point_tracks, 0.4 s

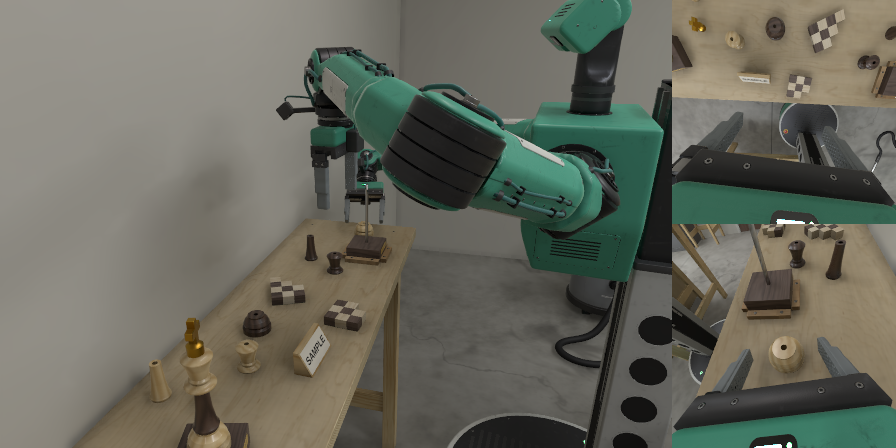R 84 -16 1459, -7 85 -52, -99 -1 11, 90. L 4 -57 875, 3 93 36, 41 -34 85, 110. Camera 553, -2 -93 -36
0: (364.5, 184.7, 1.521)
1: (381.7, 217.7, 1.453)
2: (344.6, 217.3, 1.465)
10: (335.3, 123.4, 0.832)
11: (350.9, 181.5, 0.930)
12: (321.2, 201.9, 0.820)

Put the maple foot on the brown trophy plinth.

0: (364.6, 193.6, 1.519)
1: (381.8, 227.1, 1.451)
2: (344.6, 226.5, 1.463)
10: (335.5, 123.5, 0.832)
11: (351.0, 181.5, 0.930)
12: (321.4, 202.0, 0.820)
